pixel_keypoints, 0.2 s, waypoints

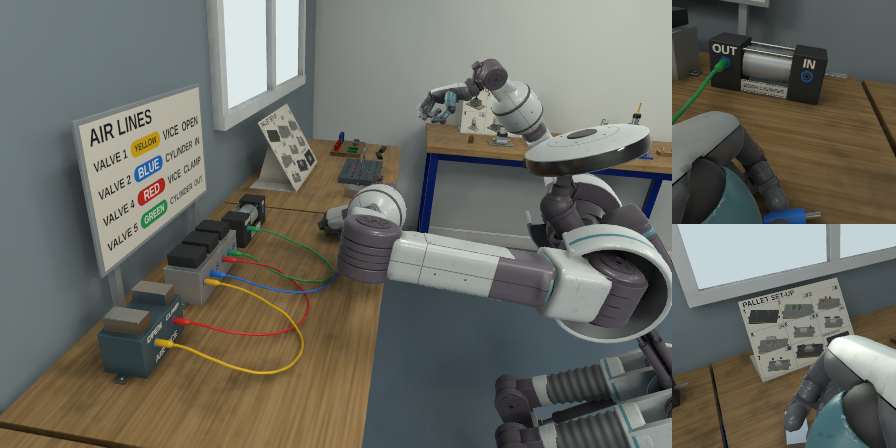R 311 -344 1573, -49 87 -5, -67 -34 65, 8, tips 24 38 133, 26 78 135, 9 55 93. L -2 24 1517, -17 46 87, 97 -8 22, 0, tips 24 -44 133, 27 -70 135, 9 -55 80. Base. Camera 657, 5 -91 -41

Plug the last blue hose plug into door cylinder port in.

R608302500t500500500i500500500m499500500 L506472491501498492495500491t502491496i502509495m500499499 B500500500
